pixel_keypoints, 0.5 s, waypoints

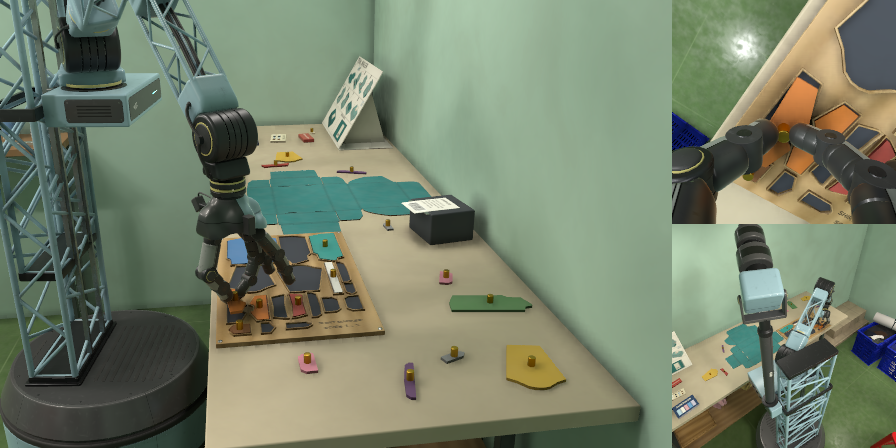R -182 113 1195, 0 93 36, 73 -24 64, 8, tips 0 -17 176, 30 102 173, 0 14 178, -30 102 173. Base. Camera 582, 0 -93 -36

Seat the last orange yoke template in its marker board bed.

R394506504393601507403596501t500504498i500498501m500494498r500498501 B500500500
